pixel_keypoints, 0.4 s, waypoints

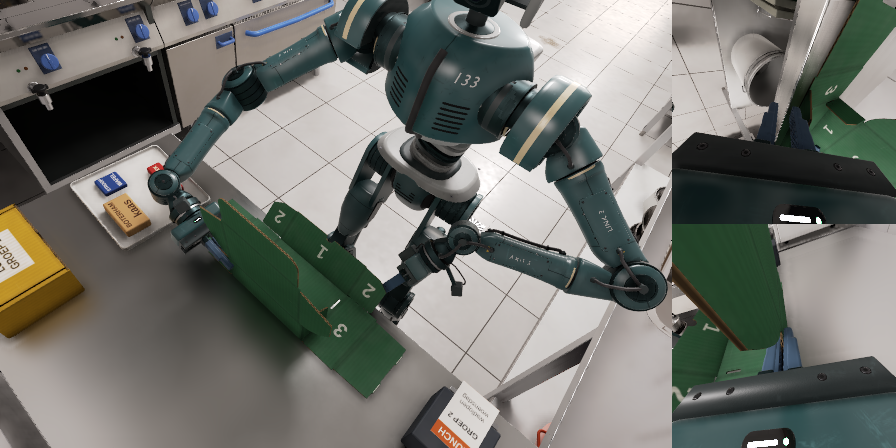R -220 79 838, 66 75 -2, -66 57 -48, 2. L 105 145 891, -73 56 39, -43 6 -90, 18. Base. Camera 806, 13 -59 -79

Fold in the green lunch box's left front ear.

R357491502398552498391559502 L588557476540602484547596484 B500500500
